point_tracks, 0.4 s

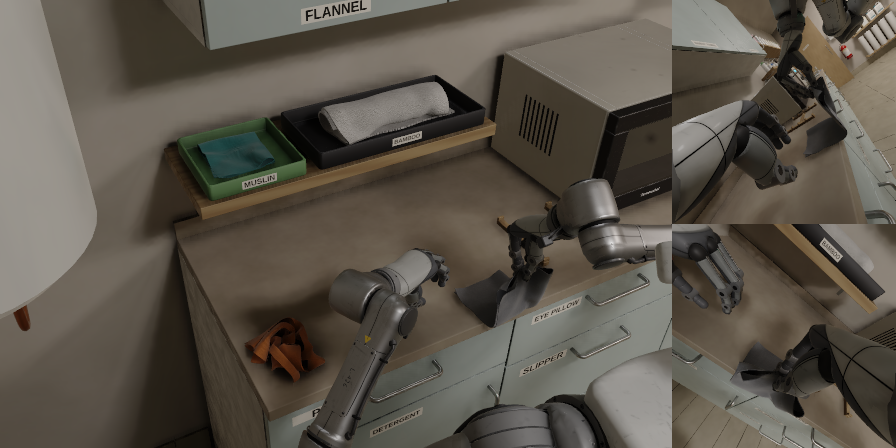R 357 89 1317, 4 82 57, -48 -48 73, 0, tips 17 40 136, 25 55 136, 8 57 137, -11 52 132. L 178 126 1310, 32 41 85, -62 77 -14, 35, tips 14 -25 134, 25 -76 135, 7 -76 135, -11 -77 131. Base. Camera 996, -1 -80 -61
0: (529.3, 217.9, 1.248)
1: (525.3, 272.4, 1.310)
2: (518.2, 266.9, 1.324)
3: (0.017, 0.040, 0.136)
4: (0.025, 0.055, 0.136)
5: (0.008, 0.057, 0.137)
6: (-0.011, 0.052, 0.132)
10: (414.9, 266.8, 1.207)
11: (420.1, 300.7, 1.306)
12: (437.4, 277.9, 1.314)
13: (0.014, -0.025, 0.134)
14: (0.025, -0.076, 0.135)
15: (0.007, -0.076, 0.135)
16: (-0.011, -0.077, 0.131)
base: (0.000, 0.000, 0.000)

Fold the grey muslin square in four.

0: (511.3, 213.4, 1.292)
1: (513.1, 269.4, 1.342)
2: (506.1, 265.0, 1.358)
3: (0.020, 0.064, 0.127)
4: (0.022, 0.042, 0.131)
5: (0.006, 0.048, 0.132)
10: (415.0, 267.0, 1.207)
11: (420.2, 300.8, 1.306)
12: (437.5, 278.0, 1.314)
16: (-0.011, -0.076, 0.131)
